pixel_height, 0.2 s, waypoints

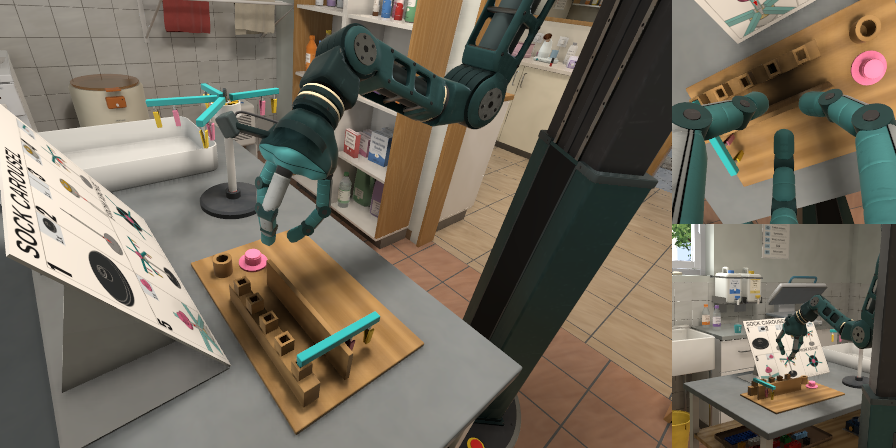R -56 284 402, -25 96 -15, 28 22 93, 30, tips 0 -23 153, 20 11 153, -20 12 153. Base. Camera 449, 5 56 83, 100 -9 0

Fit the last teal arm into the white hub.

R292262147504504490501i500500500m500500500 B500500500
